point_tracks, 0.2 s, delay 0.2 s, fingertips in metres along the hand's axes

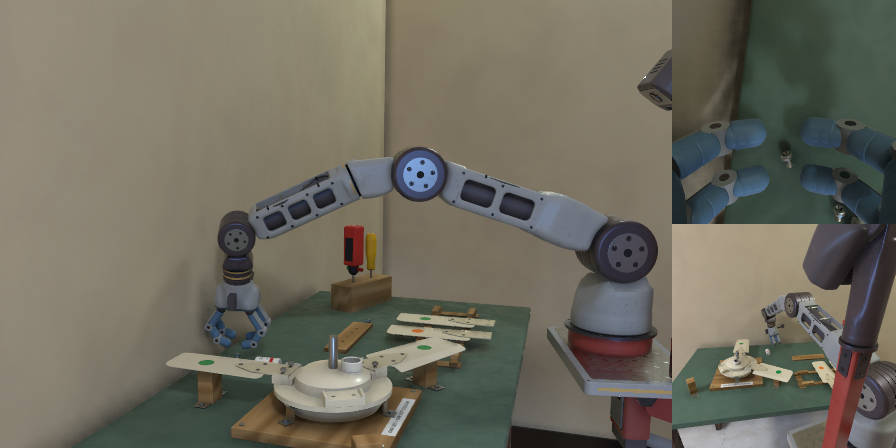R -207 254 1427, -4 94 34, 99 8 -12, 21, tips 18 -19 131, 18 19 131, -18 19 131, -18 -19 131. Base. Camera 1264, 0 -99 -13
0: (237.0, 291.5, 1.386)
1: (228.3, 341.4, 1.430)
2: (247.1, 343.4, 1.425)
3 thumb: (0.018, -0.019, 0.131)
4 index: (0.018, 0.019, 0.131)
5 middle: (-0.018, 0.019, 0.131)
6 ring: (-0.018, -0.019, 0.131)
base: (0.000, 0.000, 0.000)

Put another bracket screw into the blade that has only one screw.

0: (237.9, 302.9, 1.395)
1: (228.9, 352.0, 1.439)
2: (247.6, 354.2, 1.434)
3 thumb: (0.019, -0.019, 0.131)
